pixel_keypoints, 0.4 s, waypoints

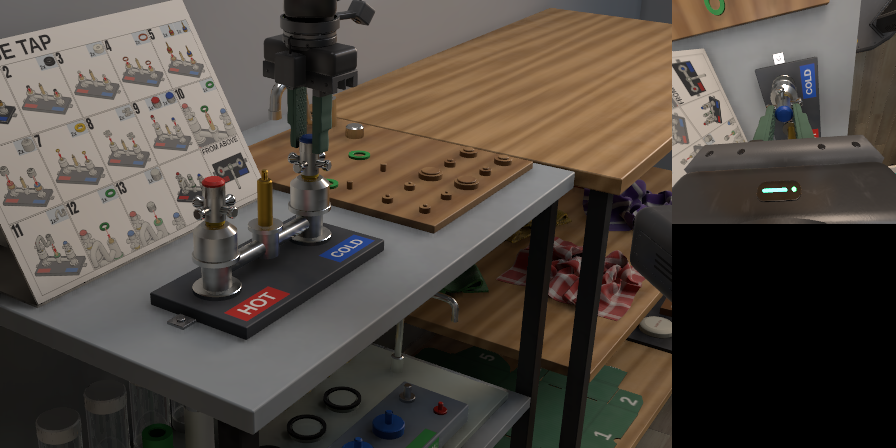R -32 -103 1238, -1 92 40, 76 27 -59, 25. Base. Camera 546, 1 -92 -40

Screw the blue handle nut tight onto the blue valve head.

R473229500468369496477376505 B500500500
